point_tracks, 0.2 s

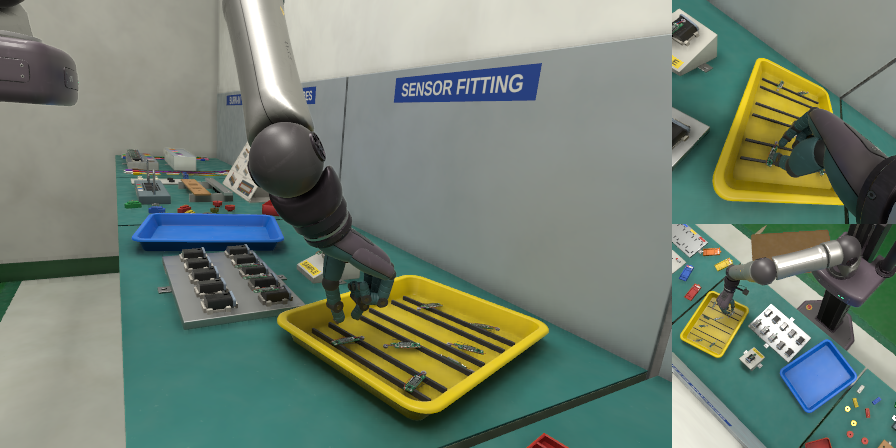R 17 118 565, -13 94 32, 89 -4 46, 3, tips 15 34 124, 16 60 125, 6 44 74, -10 40 67, -21 39 59. Base. Camera 1096, 7 -97 -23
0: (360.7, 227.8, 0.526)
1: (340.1, 312.4, 0.560)
2: (355.1, 310.1, 0.571)
3: (0.015, 0.034, 0.124)
4: (0.016, 0.060, 0.125)
5: (0.006, 0.044, 0.074)
6: (-0.010, 0.040, 0.067)
7: (-0.021, 0.039, 0.059)
base: (0.000, 0.000, 0.000)

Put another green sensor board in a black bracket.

0: (360.2, 233.8, 0.528)
1: (339.7, 317.7, 0.562)
2: (354.7, 315.3, 0.573)
7: (-0.021, 0.039, 0.060)
